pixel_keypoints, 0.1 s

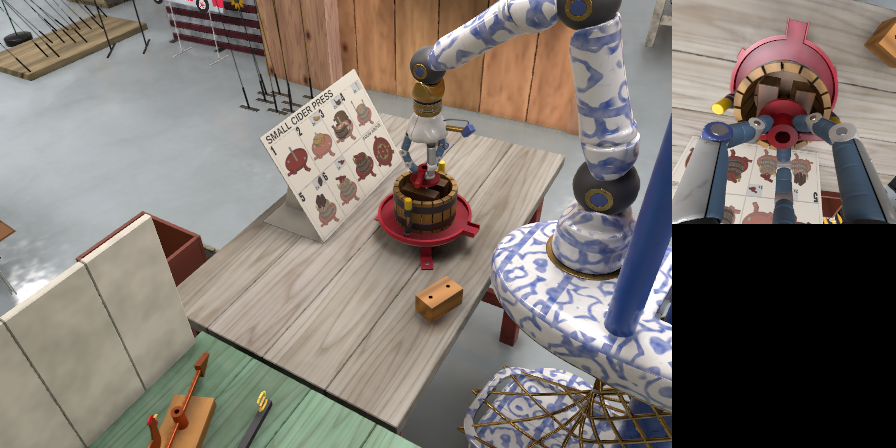R 205 -125 1293, 8 77 63, -80 43 -42, 27, tips 0 -22 145, 17 9 146, -20 11 146. Base. Camera 914, -8 -78 -62

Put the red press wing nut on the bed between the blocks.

R588348500595415495582420505t500518492i475490486m527485484 B500500500
